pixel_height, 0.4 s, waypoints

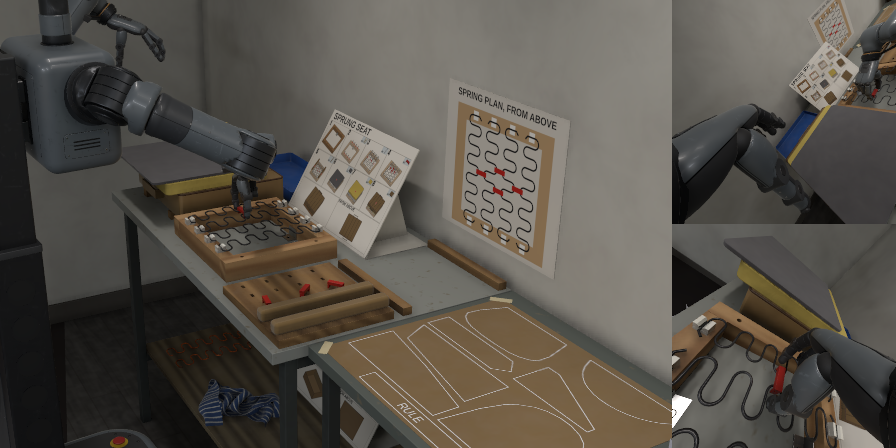R -232 901 2309, -1 100 0, -35 -1 94, 33, tips 17 12 123, 27 80 125, 6 44 73, -13 41 65. L -539 587 2629, 17 98 3, -98 18 -7, 96, tips 17 13 122, 29 -106 123, 6 -107 125, -18 -107 121. Base. Camera 960, 0 38 93, 100 -1 0

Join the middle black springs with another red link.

R245200084500505500501t500500500i500500500m500500501r500500501 Lt500500500 B500500500
